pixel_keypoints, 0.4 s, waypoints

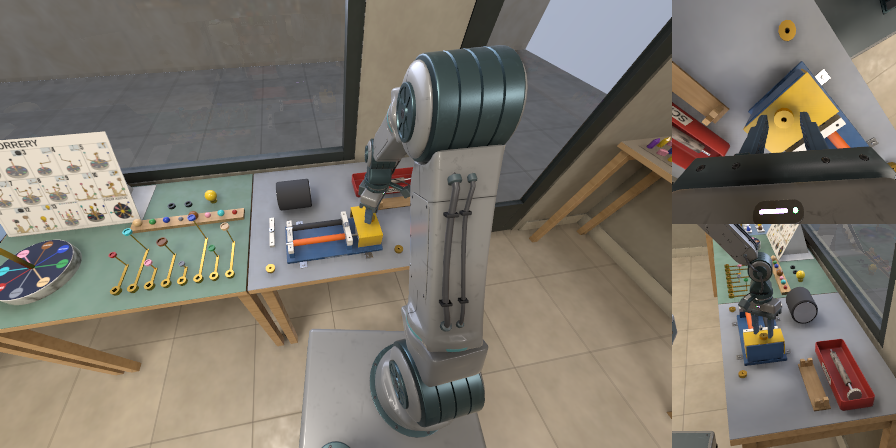R 110 -30 773, 0 62 78, -47 69 -55, 42. Base. Camera 695, 0 -62 -79

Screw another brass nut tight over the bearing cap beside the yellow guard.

R552439449543472459548495452 B500500500
